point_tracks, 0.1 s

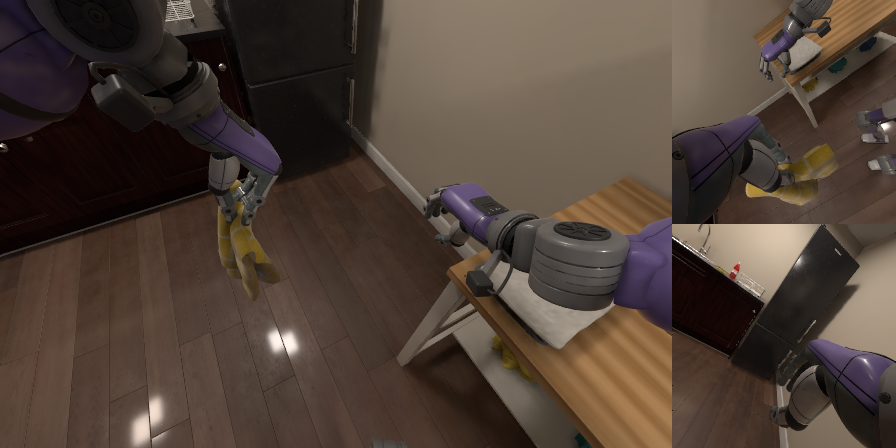R 175 2 483, -10 30 95, -24 -93 27, 30, tips 15 24 124, 21 69 125, 4 69 125, -12 70 122. L -124 -14 355, -33 72 62, -82 11 -56, 0, tips 16 -39 125, 22 -52 126, 2 -48 125, -12 -47 122. Base. Head 0 52. Camera 1317, 0 -62 -78
0: (475.2, 198.0, 0.369)
1: (440.2, 237.8, 0.476)
2: (430.5, 210.9, 0.489)
3: (0.015, 0.024, 0.124)
4: (0.021, 0.069, 0.125)
5: (0.004, 0.069, 0.125)
6: (-0.012, 0.070, 0.122)
10: (251.6, 125.1, 0.281)
11: (230.2, 213.0, 0.349)
12: (246.0, 211.6, 0.360)
13: (0.016, -0.039, 0.125)
14: (0.022, -0.052, 0.126)
15: (0.002, -0.048, 0.125)
16: (-0.012, -0.047, 0.122)
base: (0.000, 0.000, 0.000)
head: (0.001, 0.899)

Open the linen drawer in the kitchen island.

0: (475.2, 198.1, 0.369)
1: (440.2, 237.9, 0.476)
2: (430.5, 210.8, 0.489)
3: (0.015, 0.023, 0.124)
5: (0.004, 0.070, 0.125)
10: (251.6, 125.0, 0.281)
11: (230.1, 212.9, 0.349)
12: (245.9, 211.6, 0.360)
13: (0.018, -0.069, 0.110)
14: (0.019, -0.032, 0.117)
15: (0.005, -0.040, 0.120)
base: (0.000, 0.000, 0.130)
